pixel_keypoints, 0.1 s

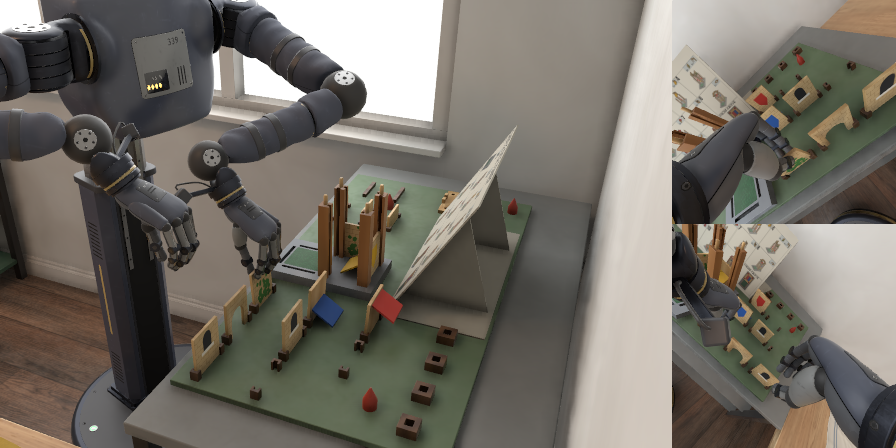R -264 49 1086, -1 88 48, 98 10 -14, 17, tips 15 31 125, 21 63 125, 4 62 126, -13 63 121, -28 65 109. L -150 87 1271, -2 88 48, -88 -24 41, 1, tips 15 -37 124, 20 -54 126, 4 -53 125, -12 -50 122, -28 -50 109. Base. Camera 784, 2 -88 -48

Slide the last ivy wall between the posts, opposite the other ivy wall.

R328444500324542500348546500t500500500i500500500m500500500r500499500l500500500 L417466491416550491423553492t501485494i500509497m500502499r501504498l500500500
